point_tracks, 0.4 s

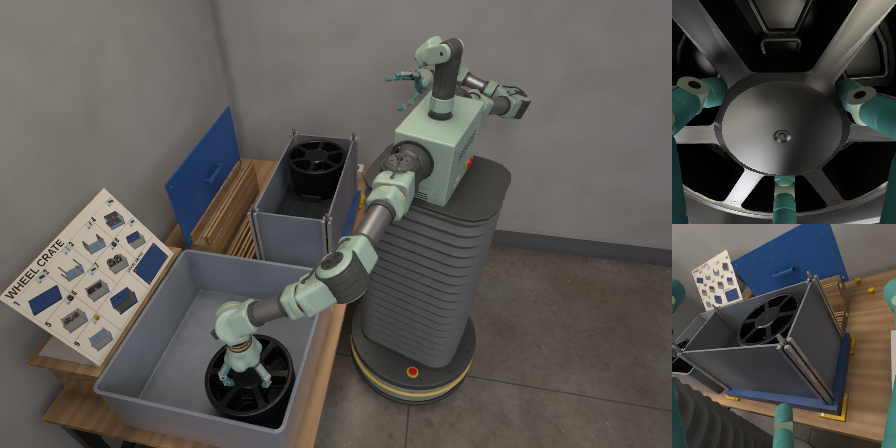R 236 -537 1700, -95 29 -8, 0 28 96, 142, tips 0 -82 146, 71 41 146, -71 41 146. L -227 395 1138, 3 73 68, 7 -68 73, 81, tips 0 47 146, 43 -25 146, -42 -24 146. Base. Camera 1892, -3 -73 -68
0: (423.3, 78.8, 1.710)
1: (397.6, 74.2, 1.623)
2: (392.3, 98.3, 1.778)
3: (0.000, -0.082, 0.146)
4: (0.071, 0.041, 0.146)
5: (-0.071, 0.041, 0.146)
10: (241.1, 348.3, 1.056)
11: (253.0, 355.3, 1.175)
12: (244.9, 390.9, 1.101)
13: (0.000, 0.047, 0.146)
14: (0.043, -0.025, 0.146)
15: (-0.042, -0.024, 0.146)
base: (0.000, 0.000, 0.000)

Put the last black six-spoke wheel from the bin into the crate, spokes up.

0: (423.4, 78.8, 1.710)
1: (397.7, 74.2, 1.623)
2: (392.4, 98.3, 1.778)
3: (0.000, -0.083, 0.147)
4: (0.071, 0.041, 0.147)
10: (232.5, 311.2, 0.999)
11: (245.6, 324.8, 1.112)
12: (237.0, 355.0, 1.050)
13: (0.000, 0.015, 0.136)
14: (0.000, -0.001, 0.129)
15: (0.001, -0.002, 0.128)
